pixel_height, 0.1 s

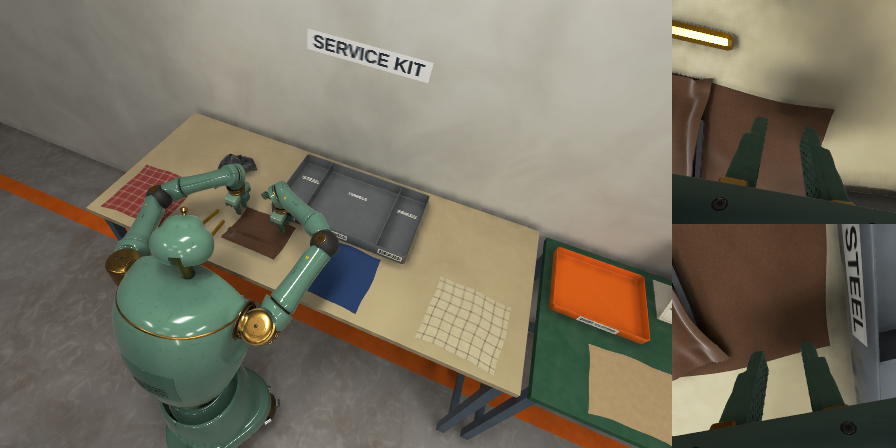R -126 1229 952, 3 100 6, 40 -7 91, 30. L -309 1229 1035, 2 100 7, 41 -7 91, 30. Base. Camera 1287, 5 78 62, 100 -7 0

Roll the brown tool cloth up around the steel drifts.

R286224049497500501495 L244206049495500502496 B500500500
